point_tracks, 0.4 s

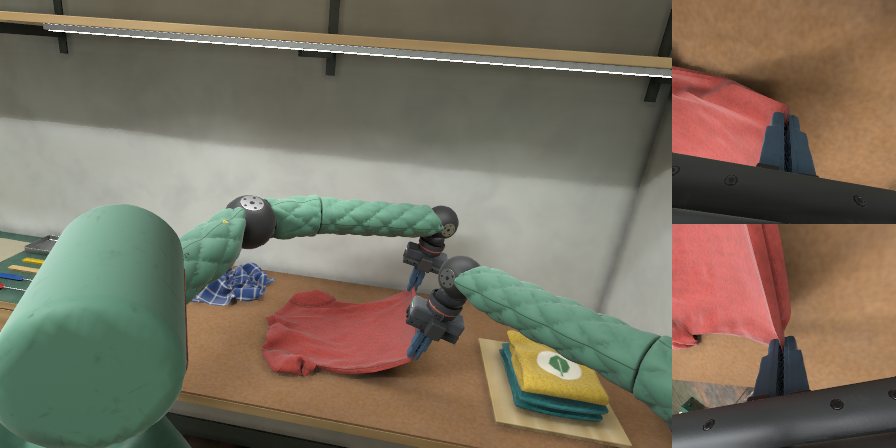R 170 278 977, -37 83 43, 92 40 1, 3. L 214 176 1256, -29 86 41, 94 33 -3, 3. Base. Camera 680, 7 -93 -35
0: (439.2, 310.0, 0.926)
1: (408.5, 348.9, 0.977)
2: (418.2, 353.1, 0.977)
10: (427.5, 249.9, 1.207)
11: (415.4, 287.3, 1.256)
12: (407.6, 284.5, 1.257)
base: (0.000, 0.000, 0.000)

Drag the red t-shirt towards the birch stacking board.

0: (460.7, 329.7, 0.938)
1: (426.5, 366.6, 0.985)
2: (434.7, 370.8, 0.986)
10: (446.1, 266.7, 1.216)
11: (428.4, 301.4, 1.267)
12: (421.9, 298.4, 1.266)
